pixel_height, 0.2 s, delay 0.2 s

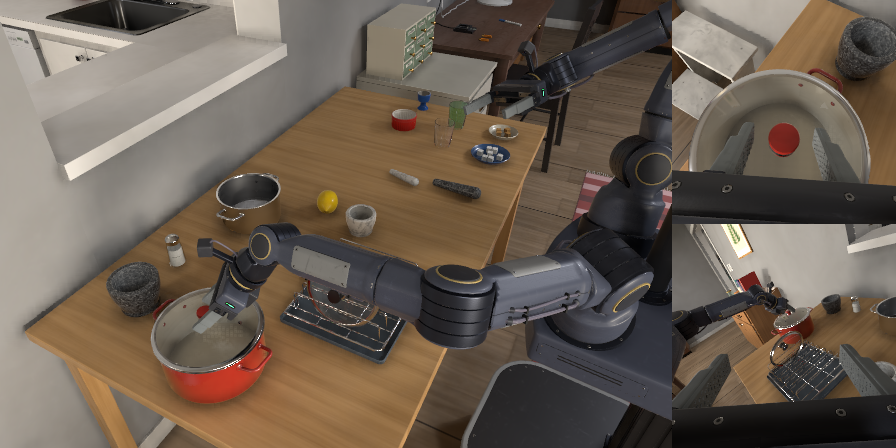R 323 486 1028, -84 17 -52, -45 32 83, 110. L -252 704 648, -66 75 3, 4 0 100, 59. Base. Camera 850, -1 61 79, 100 1 0

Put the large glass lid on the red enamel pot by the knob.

R487110364 L218290203500499500551
